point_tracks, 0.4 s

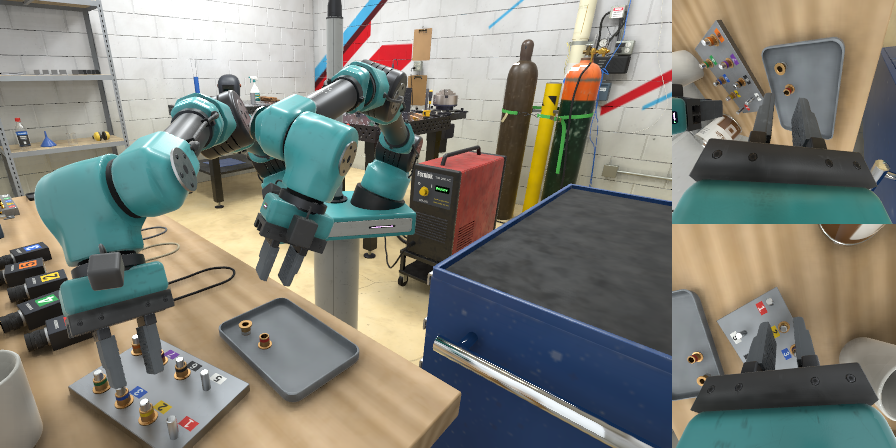R -212 152 406, 30 95 -10, -75 17 -64, 25. L -88 68 558, -38 92 13, 85 29 44, 25. Camera 1250, 0 -93 -37
0: (107.0, 258.2, 0.418)
1: (156.1, 358.9, 0.420)
2: (110.0, 376.1, 0.392)
10: (304.8, 193.5, 0.542)
11: (288.1, 273.7, 0.568)
12: (259.7, 266.4, 0.548)

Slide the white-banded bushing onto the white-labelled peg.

0: (91.3, 236.3, 0.435)
1: (142.4, 331.1, 0.443)
2: (101.8, 346.2, 0.405)
10: (284.7, 200.5, 0.547)
11: (276.7, 284.2, 0.558)
12: (246.4, 276.5, 0.551)
